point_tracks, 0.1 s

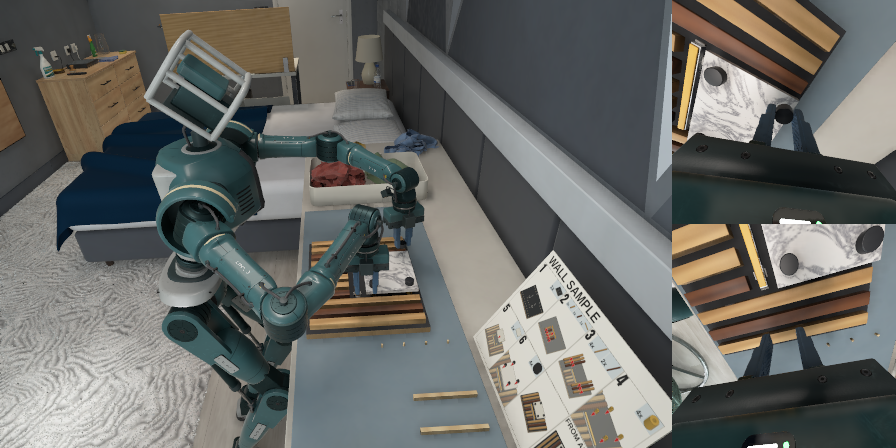R 77 165 1121, 5 85 53, 100 -5 -2, 33. L 201 55 1318, 5 85 53, 95 -21 24, 24. Base. Camera 858, -5 -85 -53
0: (364.5, 249.3, 1.057)
1: (354.7, 287.9, 1.121)
2: (375.6, 287.0, 1.120)
10: (402.9, 206.8, 1.254)
11: (408.3, 239.7, 1.323)
12: (395.0, 242.9, 1.312)
base: (0.000, 0.000, 0.000)

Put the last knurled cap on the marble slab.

0: (364.5, 249.3, 1.057)
1: (354.7, 287.9, 1.121)
2: (375.6, 286.9, 1.120)
10: (402.1, 211.8, 1.254)
11: (404.1, 245.3, 1.320)
12: (398.2, 247.1, 1.314)
